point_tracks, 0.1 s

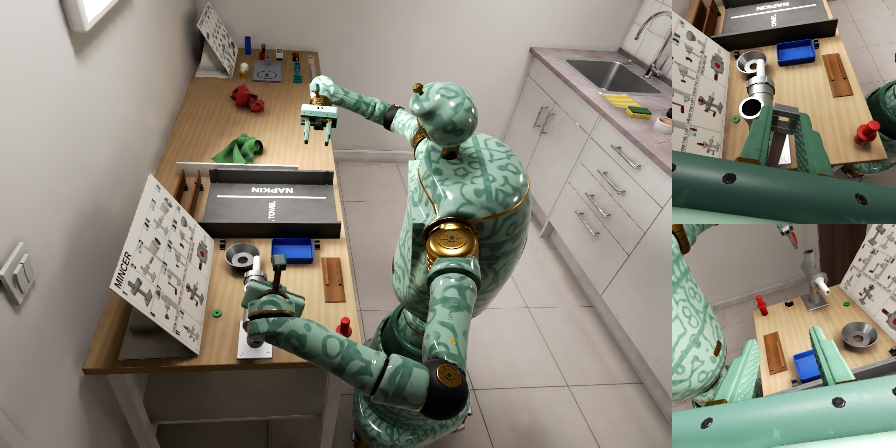R -58 -251 1350, -7 87 -49, -100 -9 -2, 50. L -128 137 947, -11 -10 99, 92 36 14, 23. Base. Camera 1811, 8 -76 -65
0: (319.0, 109.5, 1.409)
1: (327.2, 140.2, 1.351)
2: (304.0, 138.1, 1.349)
10: (272.2, 304.3, 0.828)
11: (283.6, 291.7, 0.950)
12: (264.3, 284.9, 0.944)
base: (0.000, 0.000, 0.000)

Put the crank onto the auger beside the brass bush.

0: (318.8, 109.5, 1.409)
1: (327.1, 140.2, 1.351)
2: (303.9, 138.2, 1.349)
10: (256.4, 347.9, 0.820)
11: (264.8, 314.7, 0.934)
12: (255.3, 312.8, 0.931)
